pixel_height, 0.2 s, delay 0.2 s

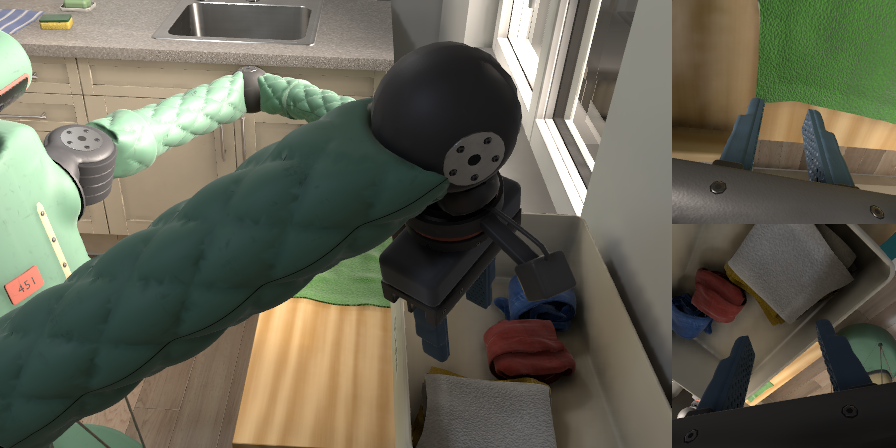R 109 377 422, 19 96 22, -63 29 -72, 52. L 133 862 1297, -7 100 1, -99 -7 12, 33. Camera 933, 1 56 83, 100 -3 0

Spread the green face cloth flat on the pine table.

R453300566498503501500 L385218071500500500500
